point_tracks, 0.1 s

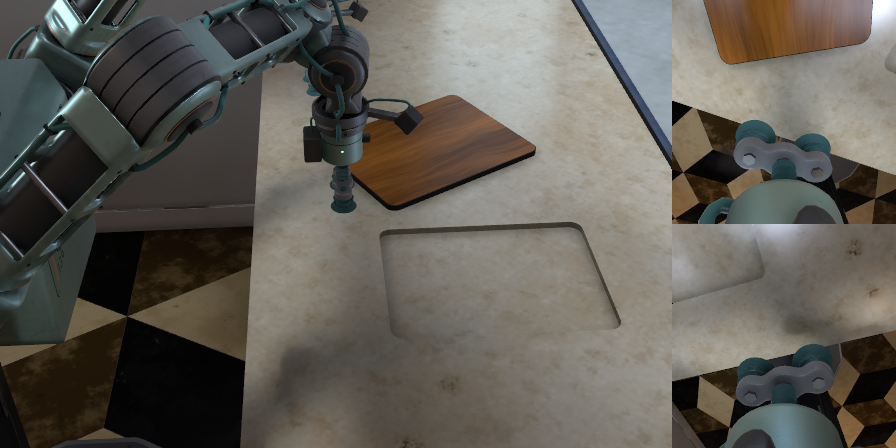R 9 -38 1183, 3 80 60, 4 60 -80, 40. L -38 -242 1596, 2 80 60, 15 59 -79, 40. Camera 1727, -3 -80 -60
0: (339.8, 113.3, 1.111)
1: (341.0, 180.9, 1.207)
2: (342.9, 207.6, 1.159)
10: (310.8, 20.1, 1.524)
11: (315.4, 92.4, 1.572)
12: (310.7, 76.3, 1.620)

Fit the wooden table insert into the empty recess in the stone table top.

0: (339.6, 113.1, 1.111)
1: (340.8, 180.8, 1.207)
2: (342.7, 207.5, 1.159)
10: (337.1, 28.1, 1.553)
11: (342.8, 98.6, 1.602)
12: (334.9, 82.7, 1.649)
